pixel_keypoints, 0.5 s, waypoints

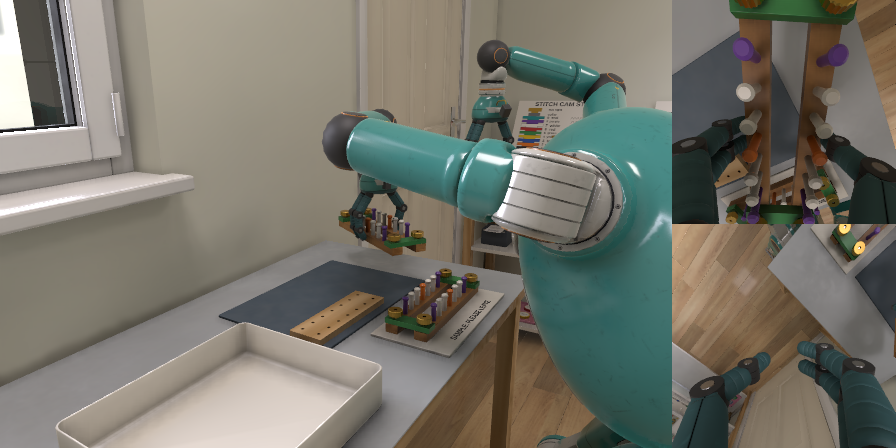R 367 -157 1265, 3 96 27, -97 9 -22, 29, tips 0 -24 145, 12 23 147, -12 23 147. L 97 14 1198, 1 97 26, 91 -12 39, 74, tips 0 46 146, 12 -45 147, -12 -45 147. Base. Camera 445, -2 -96 -27

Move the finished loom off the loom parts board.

R653325499661400500639402499t500501500i500500500m500500500 L572428547578497556562507537t500470495i500524497m500524497 B500500500
